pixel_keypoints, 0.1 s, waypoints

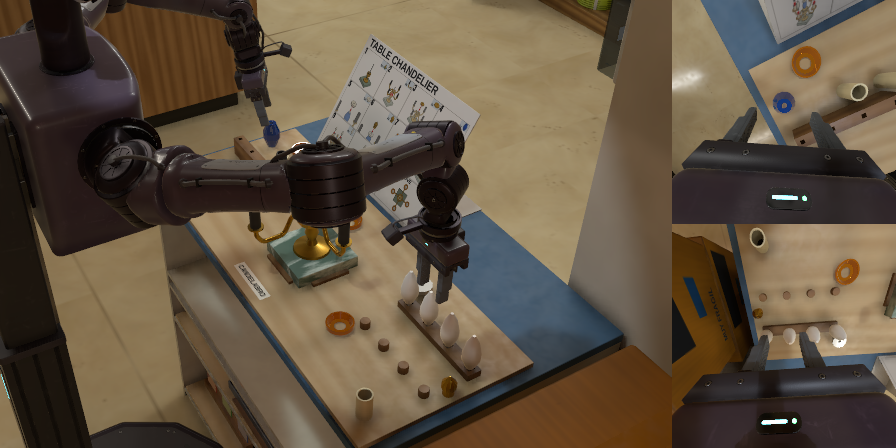R 163 106 1492, -1 78 62, -52 -54 67, 43. L -170 -270 2119, 20 76 61, 1 62 -78, 77. Base. Camera 2022, 1 -78 -62

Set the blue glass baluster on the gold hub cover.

R602509500606609500584575500 L418280507430358509432330504 B500500500
